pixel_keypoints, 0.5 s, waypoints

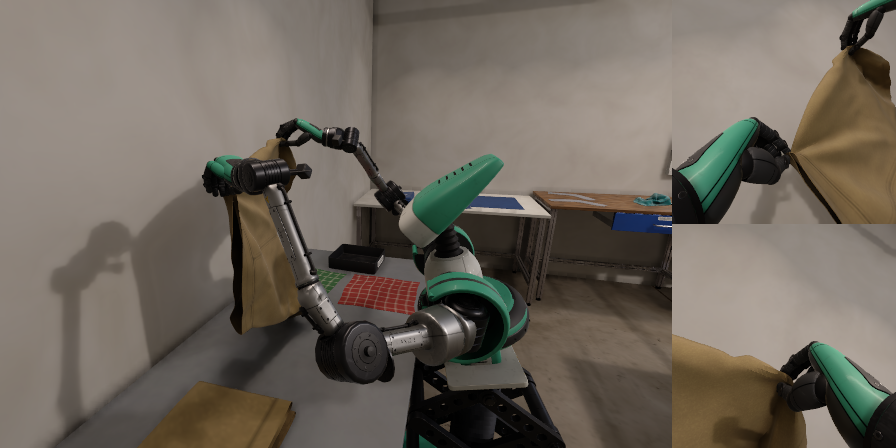R -175 -259 1058, -86 46 23, -50 -84 -19, 0, tips 14 44 122, 19 59 126, 4 59 126, -13 52 121, -28 53 109. L -244 -71 750, -46 53 72, 46 83 -32, 0, tips 15 -50 120, 20 -61 126, 4 -49 123, -12 -50 122, -27 -52 109. Base. Camera 681, -1 -96 -29

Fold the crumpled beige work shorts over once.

R457348514426376512425372513t505525486i500480492m501489495r500500500l500500500 L384400526368450519364440515t504479488i500522492m501503498r500500500
